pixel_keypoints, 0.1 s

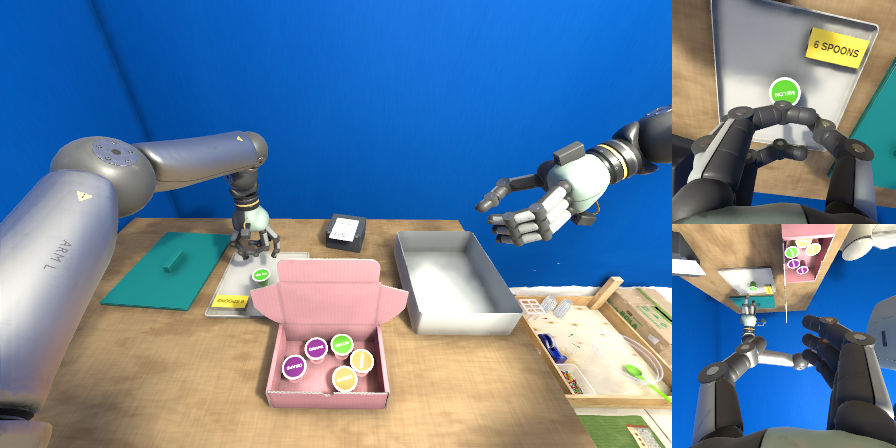R 261 -14 445, -82 46 34, 0 60 -80, 42, tips 0 -31 145, 23 29 147, 0 29 147, -23 29 147. L -216 82 752, 3 87 50, -100 6 -5, 59, tips 0 34 144, 23 18 116, 0 -43 146, -23 19 115. Base. Camera 616, 0 -81 -59

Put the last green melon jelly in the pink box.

R738430500647470504667504495t500500500i500500500m500500500r500500500 L414494507t500500500i500500500m500500500r500500500 B500500500
